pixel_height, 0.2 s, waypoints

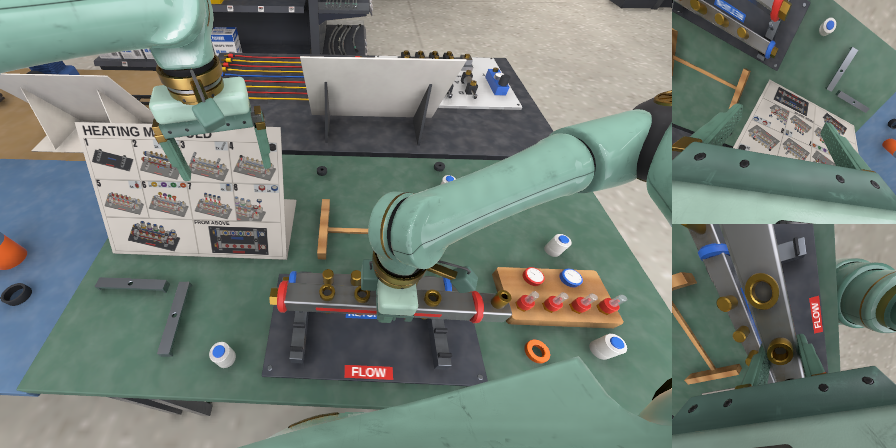R 81 477 201, 0 100 1, -6 1 -100, 36. L -168 315 356, 0 100 0, -97 0 -23, 110. Base. Camera 629, 0 79 61, 100 0 0

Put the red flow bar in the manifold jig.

R381325116499499500464 L225164315 B500500500
